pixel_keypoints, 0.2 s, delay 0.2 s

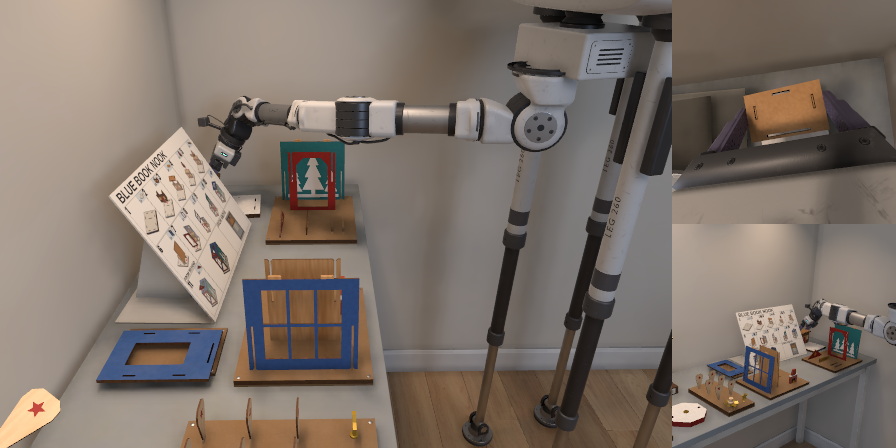R -355 -122 1384, -57 77 30, -12 -44 89, 100. Base. Camera 588, 0 -89 -45

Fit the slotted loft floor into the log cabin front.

R392380500368447497373421503 B500500500
